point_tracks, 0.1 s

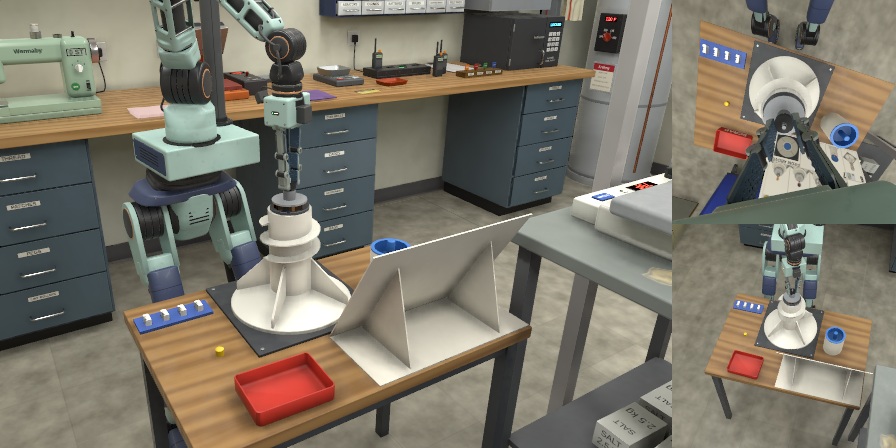R -104 -103 1282, -1 92 40, 45 -35 82, 29. Base. Camera 737, 1 -92 -40
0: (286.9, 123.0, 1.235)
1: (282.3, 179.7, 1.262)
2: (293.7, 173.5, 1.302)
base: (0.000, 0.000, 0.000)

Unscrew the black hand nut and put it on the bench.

0: (286.9, 123.0, 1.235)
1: (280.1, 180.9, 1.255)
2: (295.7, 172.5, 1.309)
